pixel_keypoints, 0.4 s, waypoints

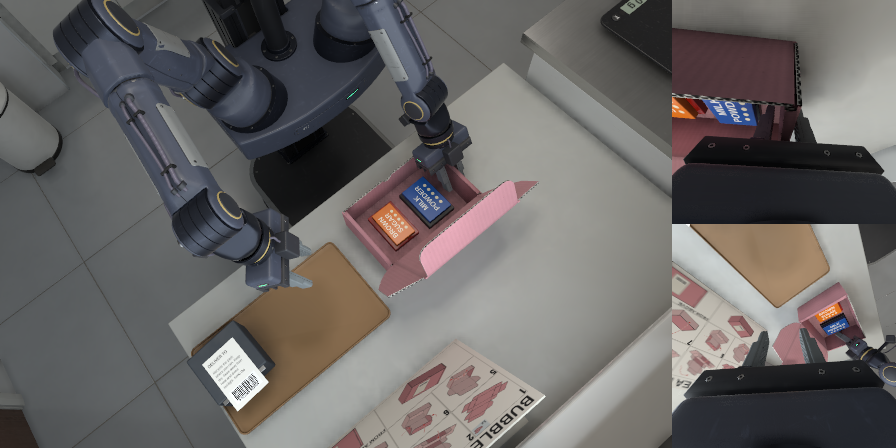R -54 70 837, 49 32 81, -5 -92 40, 44. L 252 -94 1104, 40 63 66, 78 -62 12, 26. Base. Camera 1051, -14 -36 -92

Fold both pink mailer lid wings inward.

R421530500 L609338426631399431612417433 B500500500
